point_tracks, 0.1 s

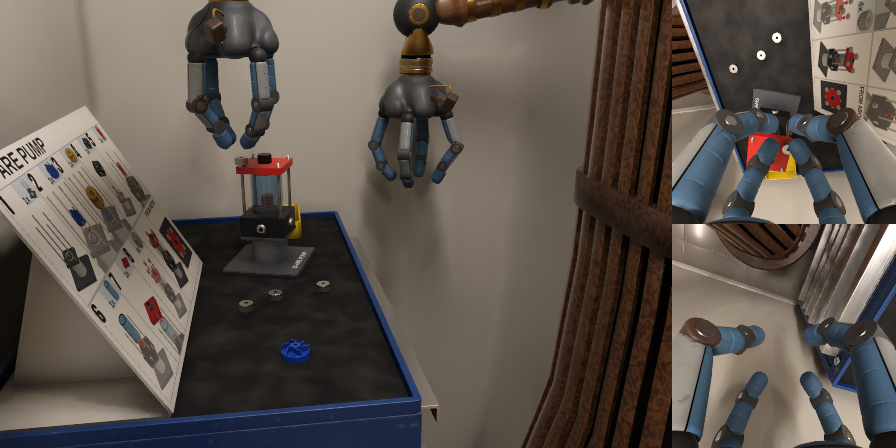R 146 -96 1191, 2 95 31, -94 -9 32, 66, tips 0 -43 179, 42 0 179, 0 42 179, -42 0 179. L -140 -128 907, 2 95 31, -72 23 -66, 23, tips 0 21 179, 22 0 179, 0 -21 179, -22 0 179. Base. Camera 382, -2 -95 -31
0: (414.1, 107.3, 1.154)
1: (435.6, 173.2, 1.177)
2: (390.7, 170.5, 1.205)
3: (0.000, -0.043, 0.179)
4: (0.042, 0.000, 0.179)
5: (0.000, 0.042, 0.179)
6: (-0.042, 0.000, 0.179)
10: (230.8, 46.3, 0.871)
11: (224.1, 135.6, 0.893)
12: (248.9, 131.5, 0.921)
13: (0.000, 0.021, 0.179)
14: (0.022, 0.000, 0.179)
15: (0.000, -0.021, 0.179)
16: (-0.022, 0.000, 0.179)
base: (0.000, 0.000, 0.000)

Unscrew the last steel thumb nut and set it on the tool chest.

0: (414.1, 107.2, 1.154)
1: (435.7, 173.1, 1.177)
2: (390.7, 170.4, 1.205)
4: (0.043, 0.000, 0.179)
5: (0.000, 0.043, 0.179)
6: (-0.043, 0.000, 0.179)
10: (231.7, 45.7, 0.888)
11: (222.5, 132.4, 0.919)
12: (252.5, 130.1, 0.932)
13: (0.000, 0.022, 0.179)
14: (0.021, 0.000, 0.179)
15: (0.000, -0.022, 0.179)
